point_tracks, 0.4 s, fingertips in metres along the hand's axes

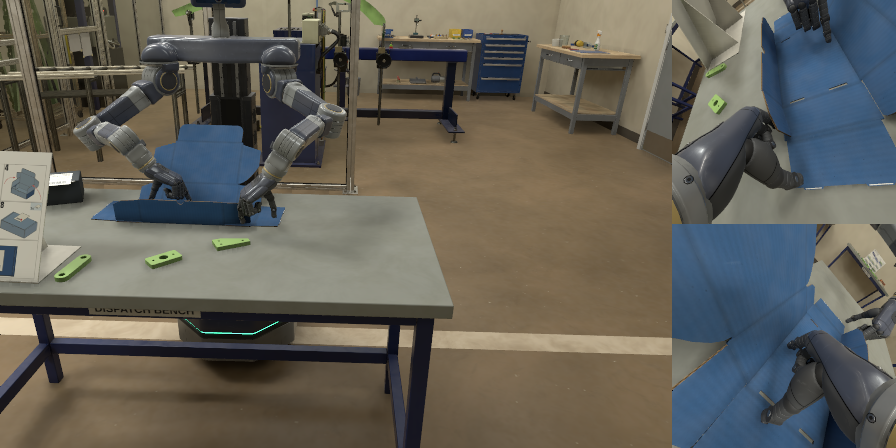R -512 -63 1609, -3 92 39, 98 -5 18, 74, tips 15 -13 121, 15 108 123, 6 44 75, -9 41 66, -21 39 59. L -224 -21 1483, 7 85 51, 97 -19 18, 51, tips 15 -2 125, 15 -92 125, 6 -44 74, -10 -40 66, -22 -39 60. Base. Camera 601, 2 -92 -40
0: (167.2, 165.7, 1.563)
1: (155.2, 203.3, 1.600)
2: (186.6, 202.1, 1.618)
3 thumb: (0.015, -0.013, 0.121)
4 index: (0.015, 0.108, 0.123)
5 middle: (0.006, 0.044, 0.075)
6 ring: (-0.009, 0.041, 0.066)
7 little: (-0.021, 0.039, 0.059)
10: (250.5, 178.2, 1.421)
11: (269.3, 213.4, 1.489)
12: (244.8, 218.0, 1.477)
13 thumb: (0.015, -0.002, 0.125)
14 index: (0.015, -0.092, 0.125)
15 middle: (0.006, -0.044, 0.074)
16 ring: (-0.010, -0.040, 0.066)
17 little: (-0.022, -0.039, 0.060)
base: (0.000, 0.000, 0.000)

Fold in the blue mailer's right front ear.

0: (166.9, 170.9, 1.567)
1: (158.0, 208.2, 1.608)
2: (184.2, 207.0, 1.622)
3 thumb: (0.019, -0.008, 0.123)
4 index: (0.013, 0.109, 0.121)
7 little: (-0.021, 0.038, 0.060)
10: (242.1, 165.8, 1.458)
11: (260.4, 203.8, 1.508)
12: (236.5, 205.3, 1.512)
16 ring: (-0.010, -0.041, 0.066)
17 little: (-0.021, -0.039, 0.060)
